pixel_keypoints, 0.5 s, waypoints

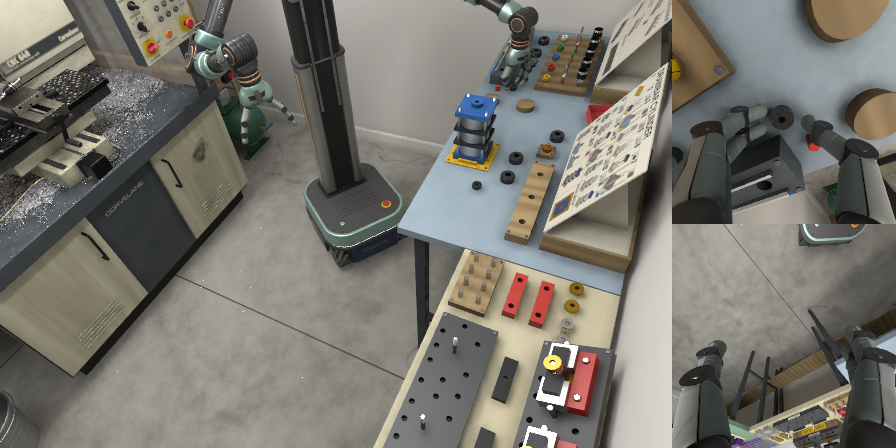R -195 -274 1323, 22 72 66, 89 -42 16, 126, tips 0 -75 146, 12 74 147, -12 74 147. L 649 -512 1676, 15 66 74, -87 44 -22, 37, tips 0 28 145, 12 -26 146, -12 -27 146. Base. Camera 1866, -15 -66 -74

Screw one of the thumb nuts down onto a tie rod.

R418301500 L679247503670296504679289503t500497500i500504500m500503500 B500500500
